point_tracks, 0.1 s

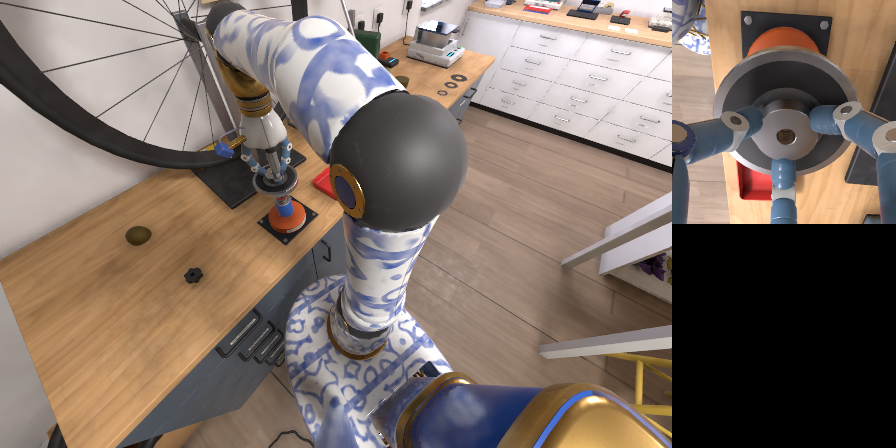R -144 -122 525, -1 57 82, -41 -75 51, 34, tips 0 -24 146, 23 14 146, -21 12 146. Base. Camera 554, 0 -56 -83
0: (259.7, 123.0, 0.426)
1: (276.8, 178.4, 0.511)
2: (270.5, 163.9, 0.539)
3: (0.000, -0.024, 0.146)
4: (0.023, 0.014, 0.146)
5: (-0.021, 0.012, 0.146)
base: (0.000, 0.000, 0.000)

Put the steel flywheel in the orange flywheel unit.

0: (260.4, 124.0, 0.427)
1: (276.3, 177.0, 0.515)
2: (271.7, 166.4, 0.535)
3: (0.000, 0.007, 0.128)
4: (-0.012, -0.009, 0.119)
5: (0.015, -0.009, 0.118)
